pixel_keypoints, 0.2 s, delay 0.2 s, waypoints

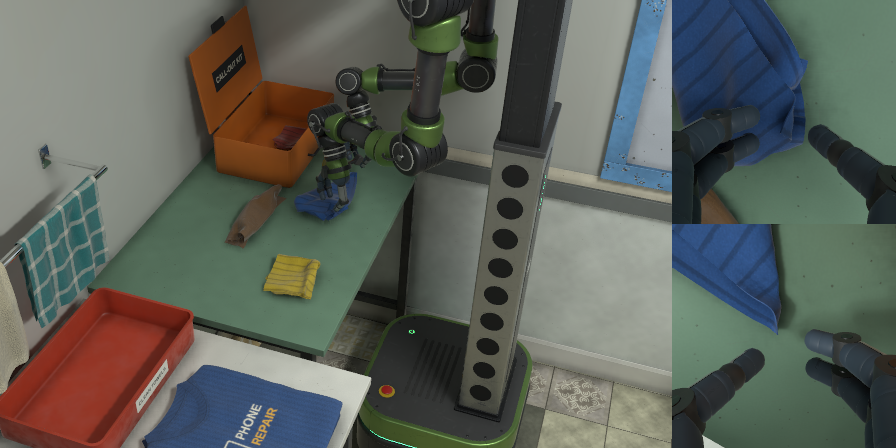R 63 -188 2468, -8 72 68, -58 -59 56, 29, tips 0 -23 145, 12 23 146, -12 23 146. L -11 -64 2311, -10 70 71, 52 65 -56, 35, tips 0 27 145, 12 -26 146, -12 -25 147. Base. Camera 1401, 1 -80 -60

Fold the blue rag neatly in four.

R519365507522422505514412504t500500501i500498500m500498500 L500419502501479501490457503t500500500i500500500m500500500 B500500500
